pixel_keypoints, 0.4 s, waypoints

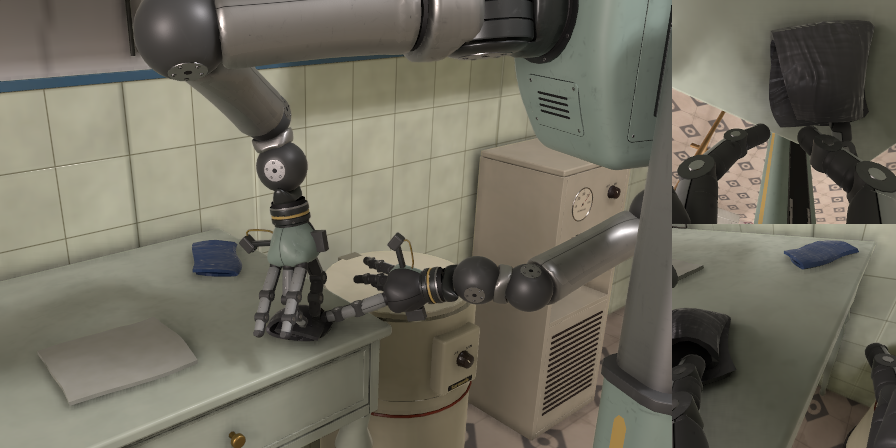R 20 126 1166, -88 16 45, 38 -34 86, 126, tips 0 -76 145, 23 102 130, 0 74 147, -23 103 129. L -44 138 1052, 16 96 22, 45 -27 85, 22, tips 0 20 145, 23 -103 129, 0 -19 147, -23 -102 129. Camera 1393, 0 -94 -34

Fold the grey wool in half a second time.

R573594500494635500524580500t500501500i500502497m500500500r500500500 L452525504472625506458642502t500500500i500500500m500500500r500499500
